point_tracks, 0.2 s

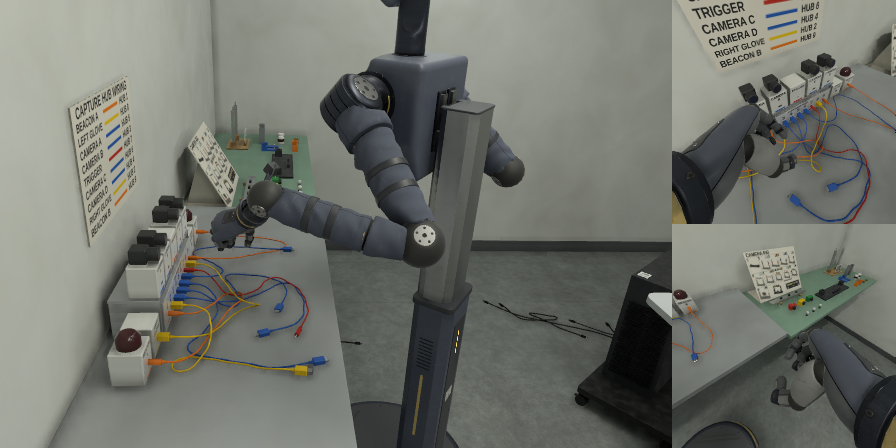R 166 -192 1810, -46 89 4, -60 -34 73, 17, tips 17 24 106, 17 69 108, 6 43 74, -10 40 66, -21 39 60. L -226 40 1226, 5 58 81, 98 12 -15, 17, tips 15 -24 124, 15 -69 126, 6 -43 74, -9 -40 66, -21 -39 60. Base. Camera 776, 5 -92 -40
0: (400.5, 134.7, 1.805)
1: (387.7, 167.8, 1.797)
2: (380.5, 164.9, 1.823)
3: (0.017, 0.024, 0.106)
4: (0.017, 0.069, 0.108)
5: (0.006, 0.043, 0.074)
6: (-0.010, 0.040, 0.066)
7: (-0.021, 0.039, 0.060)
10: (224.9, 209.0, 1.128)
11: (244.2, 241.6, 1.223)
12: (228.9, 239.6, 1.228)
13: (0.015, -0.024, 0.124)
14: (0.015, -0.069, 0.126)
15: (0.006, -0.043, 0.074)
16: (-0.009, -0.040, 0.066)
17: (-0.021, -0.039, 0.060)
base: (0.000, 0.000, 0.000)

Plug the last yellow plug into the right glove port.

0: (400.4, 134.6, 1.805)
1: (387.6, 167.8, 1.797)
2: (380.3, 164.9, 1.824)
3: (0.016, 0.024, 0.106)
4: (0.016, 0.070, 0.108)
5: (0.007, 0.043, 0.074)
6: (-0.010, 0.041, 0.066)
7: (-0.021, 0.039, 0.059)
10: (224.8, 209.0, 1.129)
11: (244.1, 241.6, 1.223)
12: (228.7, 239.6, 1.229)
17: (-0.021, -0.039, 0.059)
base: (-0.007, 0.000, 0.083)
